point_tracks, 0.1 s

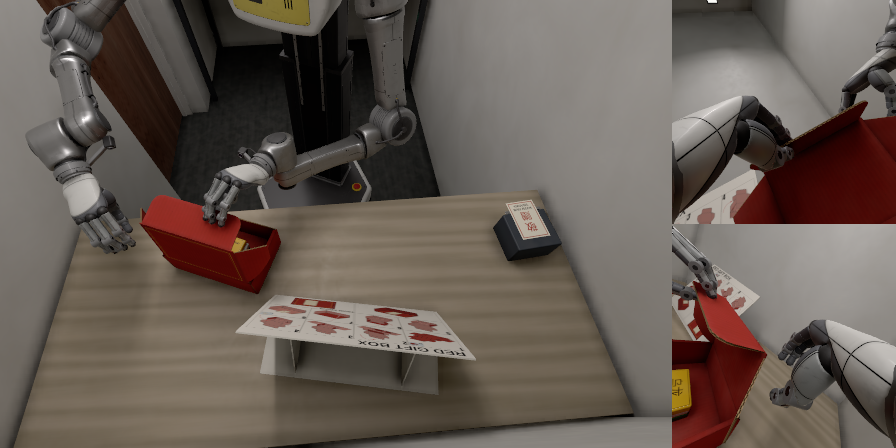R -460 24 767, 32 71 63, 38 51 -77, 48, tips 13 19 134, 25 83 135, 6 83 135, -11 83 131. L -264 -16 754, -45 89 -1, 18 11 98, 0, tips 17 -44 133, 25 -60 135, 9 -60 136, -12 -59 132. Base. Camera 899, -1 -48 -88
0: (84.2, 191.9, 0.692)
1: (127.2, 225.9, 0.793)
2: (124.7, 242.3, 0.741)
3: (0.013, 0.019, 0.134)
4: (0.025, 0.083, 0.135)
5: (0.006, 0.083, 0.135)
6: (-0.011, 0.083, 0.131)
10: (238.0, 166.1, 0.755)
11: (215.2, 216.2, 0.764)
12: (210.3, 214.9, 0.744)
13: (0.017, -0.044, 0.133)
14: (0.025, -0.060, 0.135)
15: (0.009, -0.060, 0.136)
16: (-0.012, -0.059, 0.132)
base: (0.000, 0.000, 0.000)

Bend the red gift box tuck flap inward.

0: (84.1, 192.4, 0.692)
1: (127.2, 226.3, 0.793)
2: (124.6, 242.8, 0.741)
3: (0.014, 0.018, 0.134)
5: (0.006, 0.082, 0.135)
10: (242.2, 173.4, 0.785)
11: (218.0, 221.1, 0.786)
12: (213.6, 219.6, 0.766)
13: (0.017, -0.045, 0.132)
15: (0.009, -0.058, 0.135)
16: (-0.012, -0.057, 0.132)
